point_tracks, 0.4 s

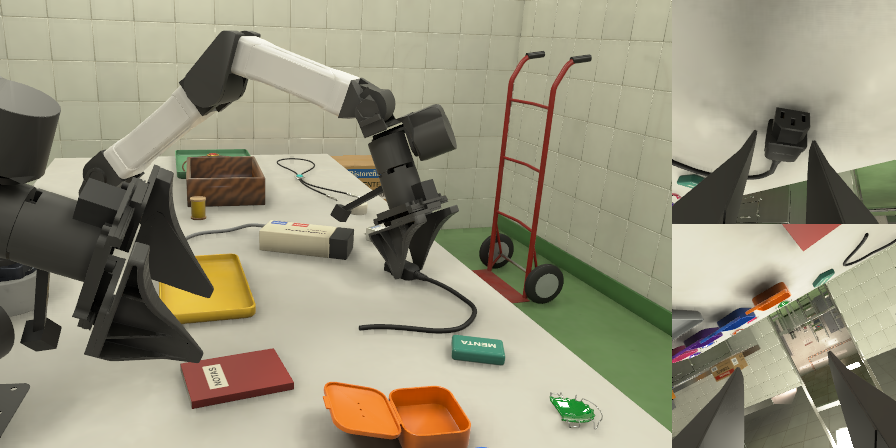R -120 81 509, 90 33 29, -6 -56 82, 75. L 108 66 922, 31 95 -5, 73 -21 65, 47. Camera 358, 4 -95 -31
0: (45.6, 275.3, 0.474)
1: (184.9, 360.6, 0.470)
2: (200.0, 282.1, 0.548)
10: (380.8, 192.1, 0.928)
11: (419.6, 260.9, 0.944)
12: (390.9, 272.0, 0.900)

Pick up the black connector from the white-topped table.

10: (380.8, 189.9, 0.927)
11: (413.2, 261.3, 0.933)
12: (397.5, 267.3, 0.909)
